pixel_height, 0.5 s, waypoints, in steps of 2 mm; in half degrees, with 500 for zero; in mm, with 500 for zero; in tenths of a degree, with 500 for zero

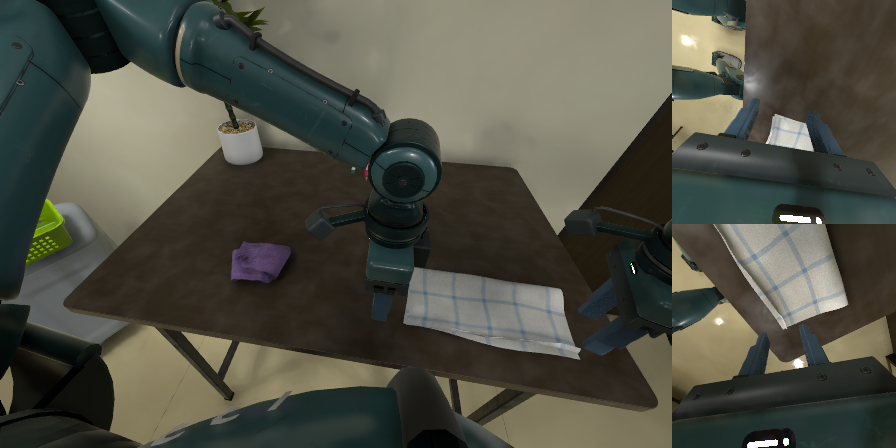R 337 335 164, 0 100 0, 49 0 87, 43. L 66 335 221, 1 100 0, 18 0 98, 66. Base. Camera 1157, 0 68 73, 100 0 0

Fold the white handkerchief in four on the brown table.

R588306412500575500500 L303256417500495501544 B500500500
